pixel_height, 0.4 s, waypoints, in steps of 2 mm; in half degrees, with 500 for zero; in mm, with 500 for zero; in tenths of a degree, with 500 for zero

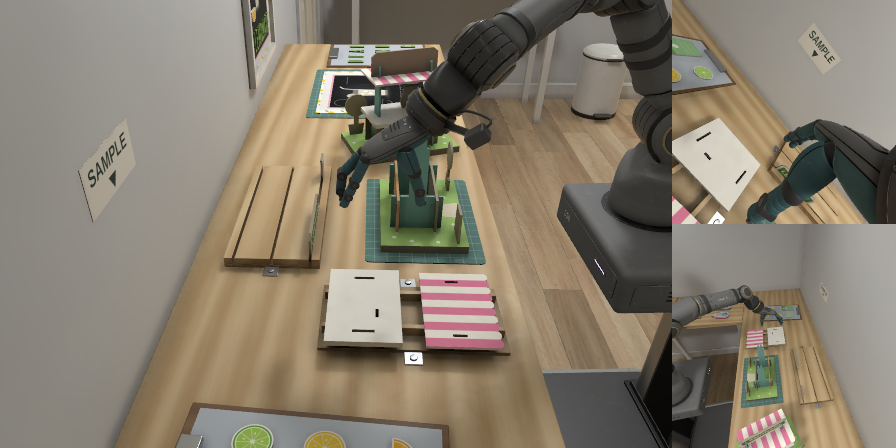R 55 399 669, -2 100 4, -100 -2 1, 81, tips 13 -11 103, 18 89 104, 4 89 106. Base. Camera 1385, -1 55 84, 100 1 0

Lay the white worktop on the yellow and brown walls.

R365275447498500500500t500500500i500500500m500500500 B500500500
